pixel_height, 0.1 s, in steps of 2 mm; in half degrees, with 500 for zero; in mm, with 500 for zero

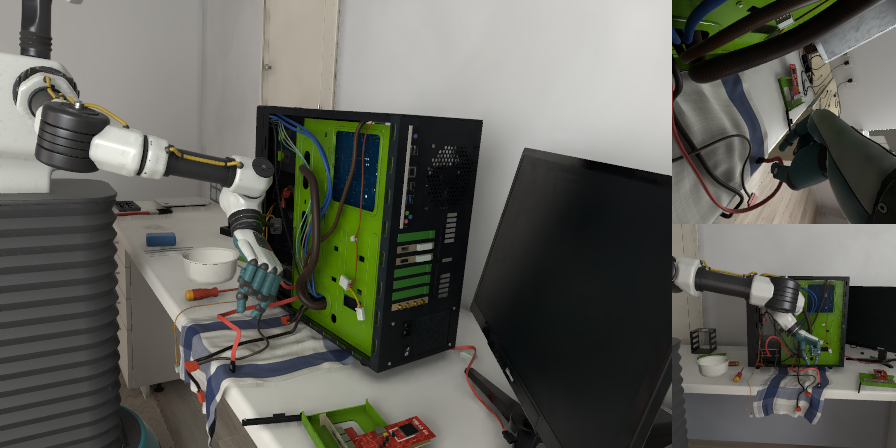R -134 349 847, -27 90 -34, 79 0 -61, 8, tips 15 30 124, 16 64 126, 6 44 74, -10 40 66, -21 39 60. Camera 1188, 1 21 98, 100 -6 0

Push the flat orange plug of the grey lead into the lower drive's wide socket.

R233300426491513508499t500499500i500500500m500500499r500500499l500500500
